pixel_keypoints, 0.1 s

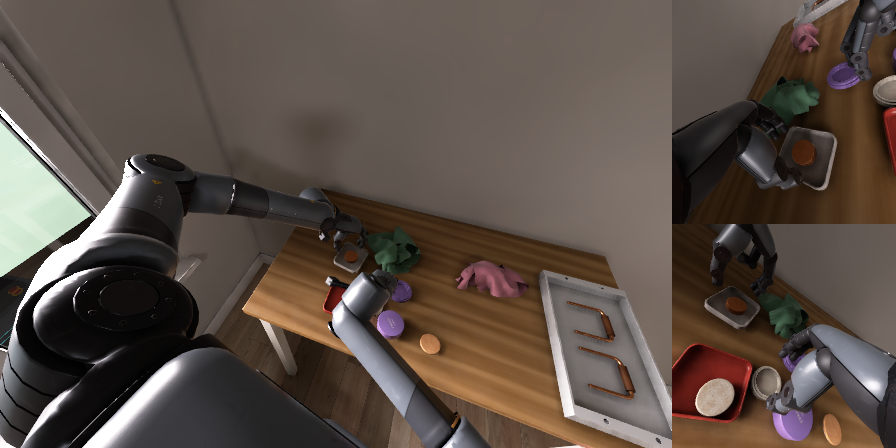R 107 201 712, 0 68 73, 57 -60 56, 64, tips 15 7 124, 27 84 126, 6 92 125, -13 41 62. L 44 69 837, -1 69 73, -95 21 -21, 60, tips 17 -8 124, 27 -85 125, 6 -85 125, -13 -40 66. Camera 720, 0 -69 -73

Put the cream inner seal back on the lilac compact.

R543571500529626497545588503t502496500i500507499m500499500r500499505 L515492500502534501523527499t500500500i500500500m500500500r500500500
